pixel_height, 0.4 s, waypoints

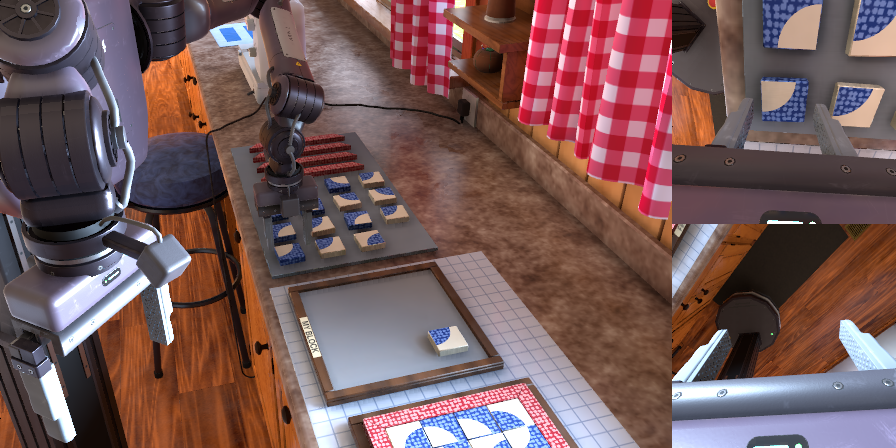R -192 402 417, 0 100 0, -44 0 -90, 110. L -103 712 1089, 0 100 0, 97 0 26, 60. Base. Camera 762, -1 53 85, 100 2 0

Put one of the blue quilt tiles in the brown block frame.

R113372361500500500500 L289249026500495500500 B500500500
